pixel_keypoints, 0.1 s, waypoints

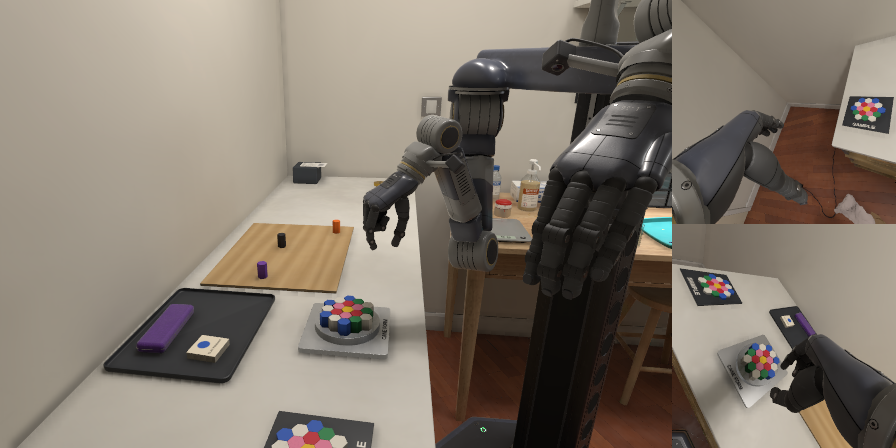R 96 35 891, -2 94 33, -93 10 -35, 19, tips 15 23 124, 15 71 126, 6 43 74, -10 41 66, -22 39 59. L 216 29 408, 1 94 35, 79 -22 58, 96, tips 15 12 123, 21 -106 124, 4 -106 125, -13 -107 122, -28 -104 102. Base. Camera 522, -1 -94 -34

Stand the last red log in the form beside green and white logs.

R557428508562513508544517508t500500500i500500500m500500500r500500500l501500499 L760346499 B500500501
